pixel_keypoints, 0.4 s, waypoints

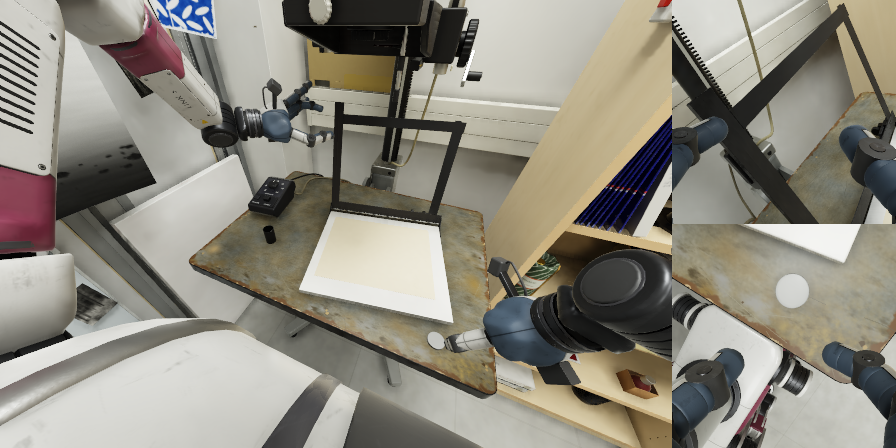R 226 195 377, -16 55 82, 97 -5 23, 48, tips 0 -34 145, 23 102 129, 0 32 147, -23 99 132. L -35 -254 556, 92 -19 35, 31 90 -32, 69, tips 0 44 145, 23 -101 131, 0 -42 147, -23 -101 131. Camera 510, 0 -75 -66

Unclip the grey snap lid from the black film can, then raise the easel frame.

done
